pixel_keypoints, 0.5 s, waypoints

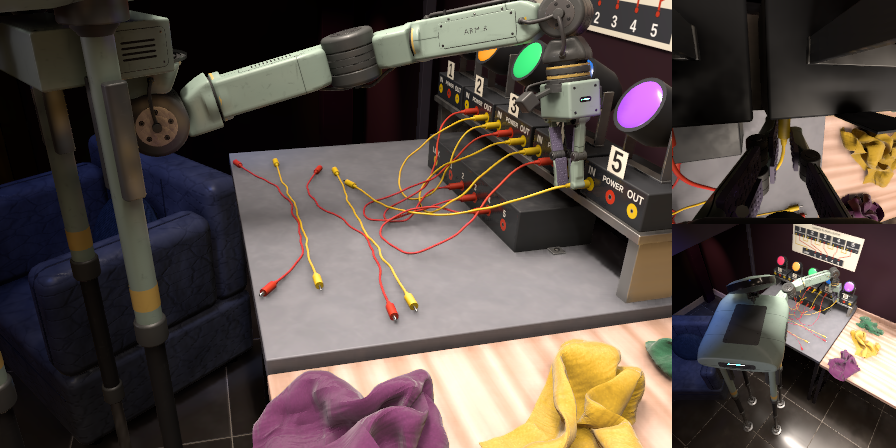R 373 -75 968, 12 97 21, 20 18 -96, 12. Base. Camera 516, 0 -90 -44

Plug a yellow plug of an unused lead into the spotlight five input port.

R735314504736426498744429510
